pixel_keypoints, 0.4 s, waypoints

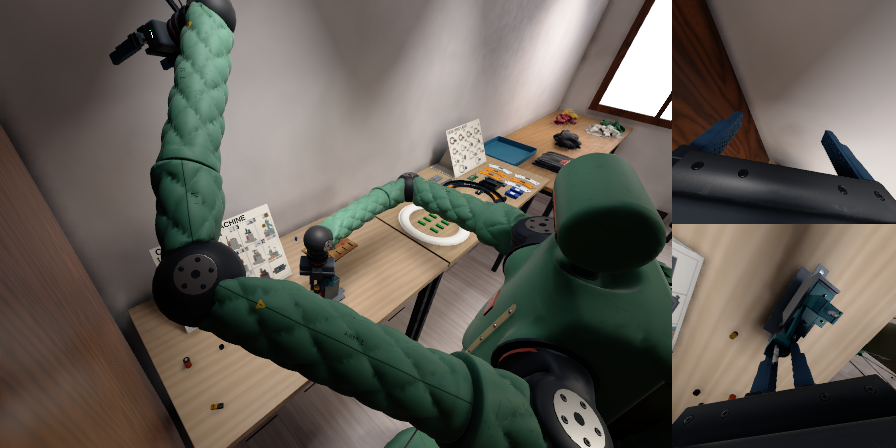R -66 213 1093, -5 80 60, 100 5 2, 19. L -416 -352 691, -88 18 44, 36 -33 87, 110. Base. Camera 950, 6 -80 -60

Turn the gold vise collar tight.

R480553502473584516484598488 L345220500 B500500500
